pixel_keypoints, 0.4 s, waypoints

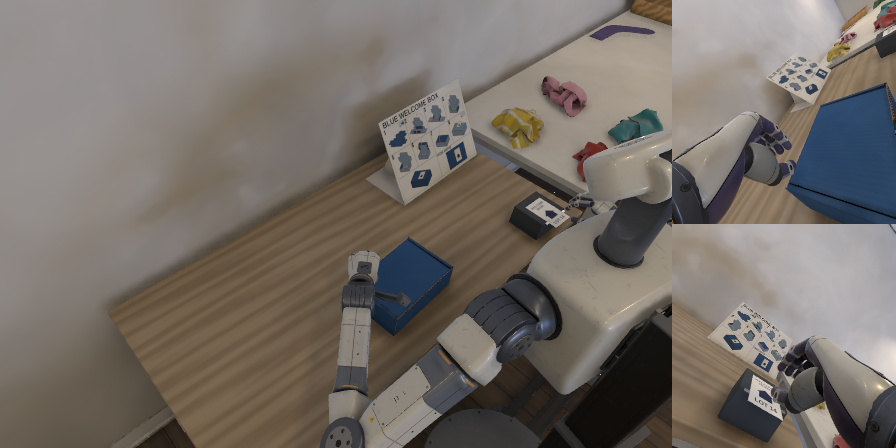R 714 -32 1468, -51 3 86, -43 -88 -22, 25, tips 15 27 124, 21 67 125, 4 67 125, -13 67 121, -28 69 109. L 91 130 1304, 6 29 96, -14 95 -28, 16, tips 15 -31 124, 21 -62 126, 4 -63 125, -12 -63 122, -27 -65 109. Base. Camera 1169, 1 -70 -72

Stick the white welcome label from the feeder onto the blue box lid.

R774479500t500500500i500500500m500500500r500500500l500500500 L533557500532583499534559501t500500500i500500500m500500500r500500500l500500500 B500500474
